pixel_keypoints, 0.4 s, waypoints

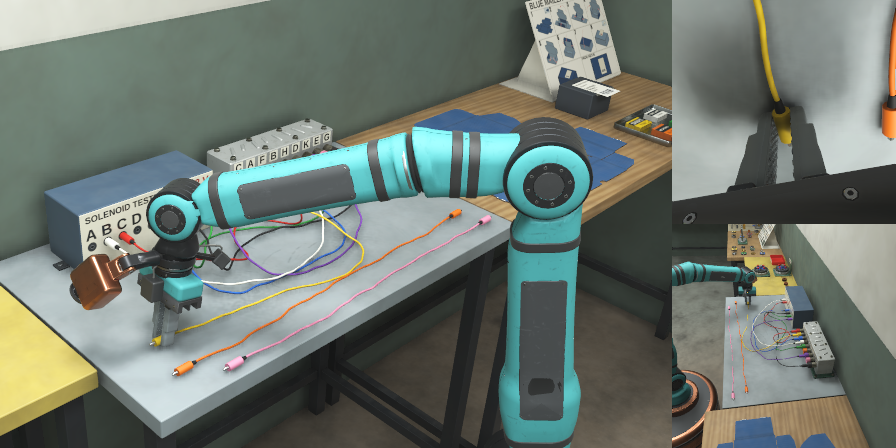R -282 182 1381, -19 91 37, 70 39 -60, 12. Camera 865, 6 -87 -49

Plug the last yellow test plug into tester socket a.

R335551494323644493330653497
